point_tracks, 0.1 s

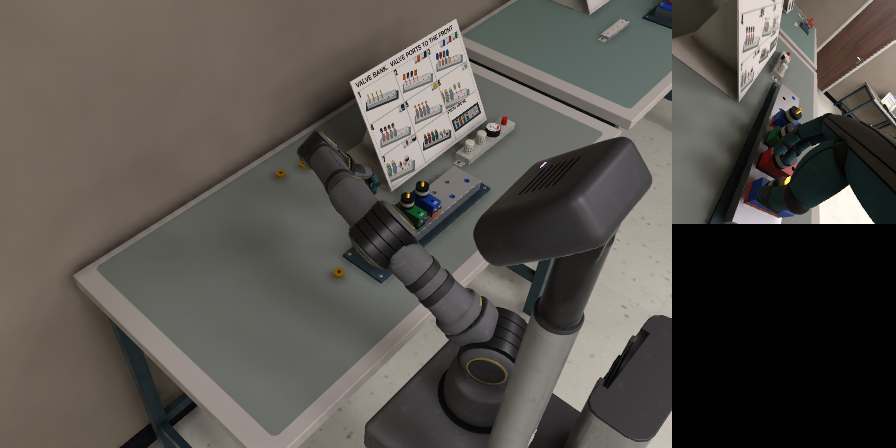R 49 -60 1490, 1 70 72, 85 -39 36, 35, tips 12 15 104, 20 63 106, 6 63 106. Base. Camera 1173, 0 -70 -71
0: (358.0, 154.3, 1.404)
1: (346.7, 200.6, 1.480)
2: (367.5, 191.4, 1.500)
3: (0.012, 0.015, 0.104)
4: (0.020, 0.063, 0.106)
5: (0.006, 0.063, 0.106)
base: (0.000, 0.000, 0.000)

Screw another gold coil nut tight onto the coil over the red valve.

0: (349.8, 156.6, 1.409)
1: (342.7, 205.3, 1.479)
2: (355.6, 190.6, 1.512)
3: (0.013, 0.015, 0.105)
5: (0.006, 0.064, 0.106)
